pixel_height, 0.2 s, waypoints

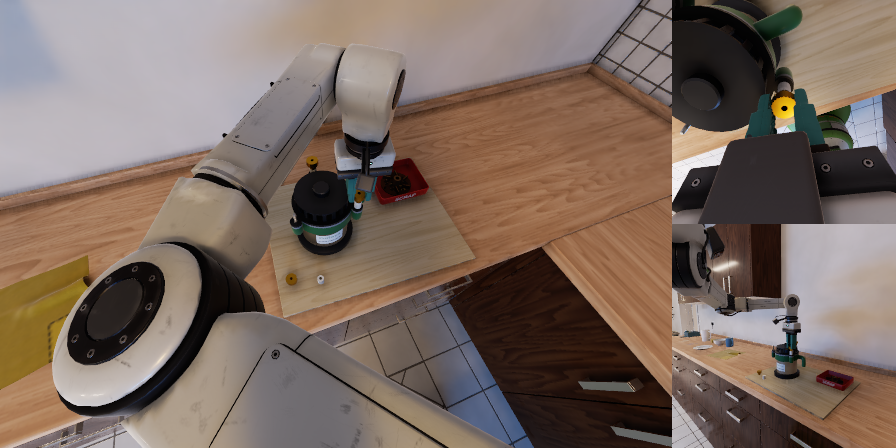R 48 404 319, 0 100 0, 99 0 12, 23. Base. Head -14 59. Camera 601, 0 86 52, 100 0 0

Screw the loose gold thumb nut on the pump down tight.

R358192196500556500477 B500500500 E500500
